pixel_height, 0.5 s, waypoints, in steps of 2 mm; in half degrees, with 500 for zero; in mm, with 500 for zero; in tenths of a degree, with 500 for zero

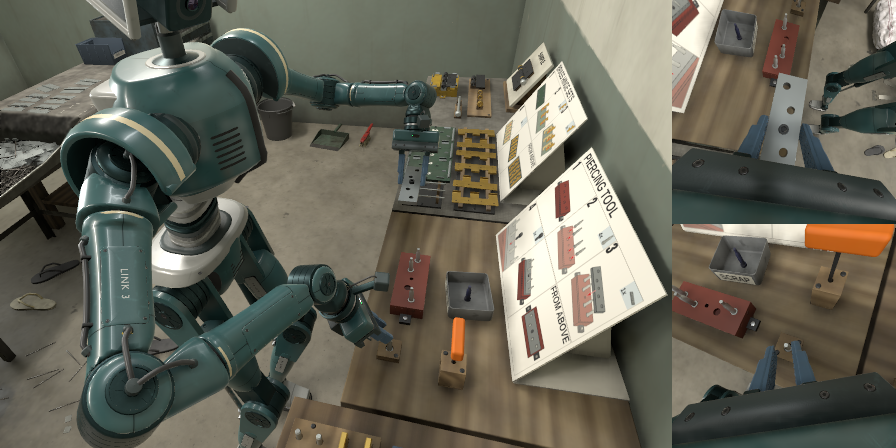R 49 657 503, 55 82 17, 30 0 -95, 22. L 155 583 901, -14 82 -55, -97 1 26, 44. Base. Camera 1548, -4 62 78, 100 6 0

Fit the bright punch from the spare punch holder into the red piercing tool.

R388341427500500500500 L411179483500500500486
